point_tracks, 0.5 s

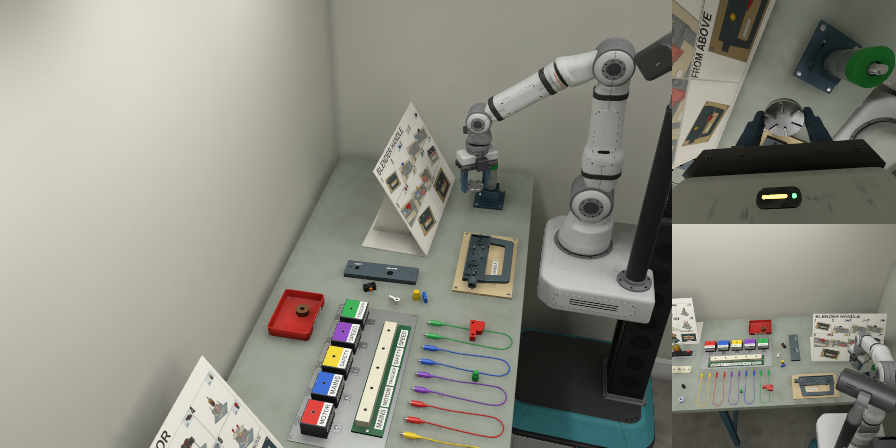R 409 -112 2078, 5 80 59, 96 -20 19, 55. Base. Camera 1269, -5 -80 -59
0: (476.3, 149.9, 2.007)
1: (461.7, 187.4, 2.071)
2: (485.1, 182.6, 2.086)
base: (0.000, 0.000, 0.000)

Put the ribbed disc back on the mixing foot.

0: (491.9, 115.2, 2.008)
1: (480.3, 155.0, 2.066)
2: (496.7, 148.0, 2.093)
